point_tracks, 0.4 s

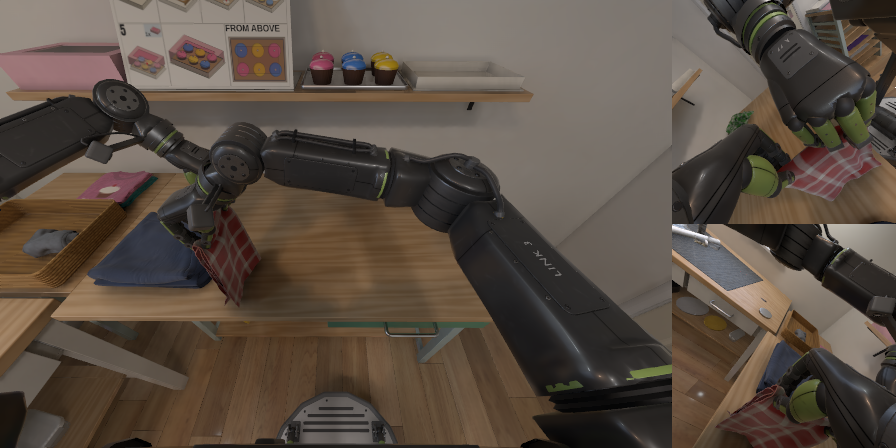R -259 36 423, -15 68 72, -99 -13 -9, 0, tips 14 36 125, 22 51 125, 5 52 126, -13 49 123, -28 48 109. L -254 -45 502, -1 69 72, -100 -3 1, 0, tips 14 -38 125, 21 -51 126, 2 -51 126, -12 -47 121, -28 -49 110. Base. Head 0 46. Camera 1427, 0 -70 -72
0: (175.0, 192.4, 0.338)
1: (203.5, 242.6, 0.424)
2: (192.4, 241.3, 0.423)
3: (0.014, 0.036, 0.125)
4: (0.022, 0.051, 0.125)
5: (0.005, 0.052, 0.126)
6: (-0.013, 0.049, 0.123)
7: (-0.028, 0.048, 0.109)
10: (198.3, 153.8, 0.415)
11: (217.1, 202.7, 0.502)
12: (225.9, 202.9, 0.502)
13: (0.014, -0.038, 0.125)
14: (0.021, -0.051, 0.126)
15: (0.002, -0.051, 0.126)
16: (-0.012, -0.047, 0.121)
17: (-0.028, -0.049, 0.110)
base: (0.000, 0.000, 0.000)
head: (0.001, 0.799)

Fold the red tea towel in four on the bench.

0: (165.2, 188.6, 0.335)
1: (191.6, 239.6, 0.421)
2: (180.2, 237.9, 0.418)
3: (0.019, 0.072, 0.107)
4: (0.019, 0.033, 0.117)
5: (0.005, 0.042, 0.120)
6: (-0.012, 0.047, 0.122)
7: (-0.028, 0.049, 0.109)
10: (186.1, 149.8, 0.411)
11: (207.5, 199.8, 0.498)
12: (216.6, 200.0, 0.497)
13: (0.020, -0.074, 0.106)
14: (0.019, -0.031, 0.116)
15: (0.005, -0.040, 0.120)
